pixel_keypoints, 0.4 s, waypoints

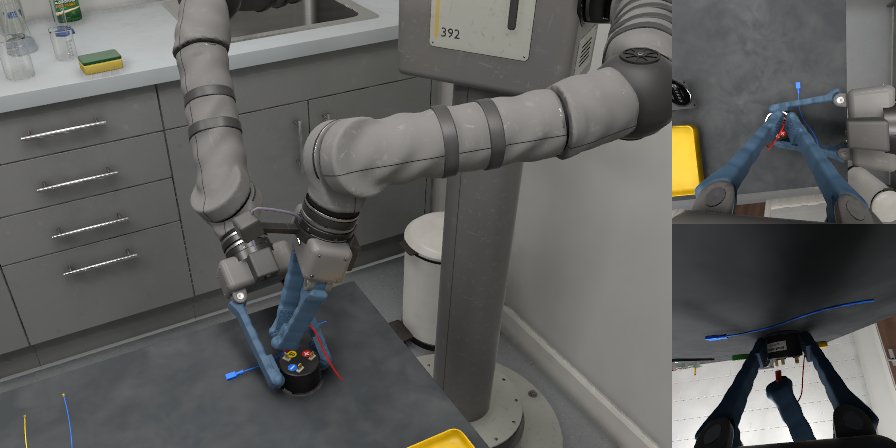R -49 182 866, 41 86 -29, 87 -28 39, 50. L -62 137 833, -31 83 46, -23 -54 81, 3. Camera 647, -3 -84 -55

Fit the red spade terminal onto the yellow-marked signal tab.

R428597511443734515483708510 L476548498447657498448671502
